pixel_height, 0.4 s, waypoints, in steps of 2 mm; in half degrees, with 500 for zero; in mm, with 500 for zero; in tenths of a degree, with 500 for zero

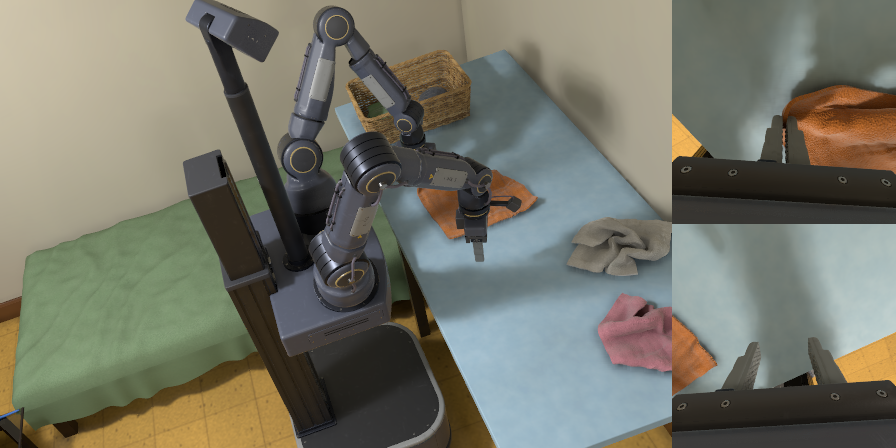R 65 1257 1160, 0 100 0, -17 0 -99, 52. L -59 1363 1557, -1 100 0, 94 1 -34, 3. Base. Camera 2201, -15 68 71, 98 22 0

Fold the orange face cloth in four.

R465232459500516500500 L419178419500500500501 B500500500
